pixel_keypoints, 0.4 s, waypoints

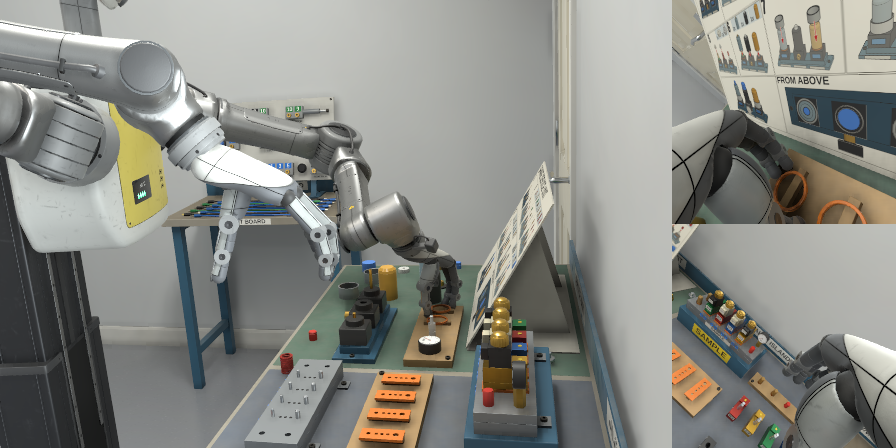R -72 48 794, 8 97 24, 99 -6 -9, 104, tips 9 -10 133, 25 112 135, 7 113 135, -11 113 131. L 205 162 1399, 8 97 24, -70 22 -68, 48, tips 13 -18 134, 25 -83 135, 7 -83 135, -11 -43 72. Base. Camera 535, -8 -97 -24

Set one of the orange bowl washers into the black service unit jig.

R425406500383567500490558500 L599534500593627503609614497t501494500i500506500m500507500r500500500 B500500500
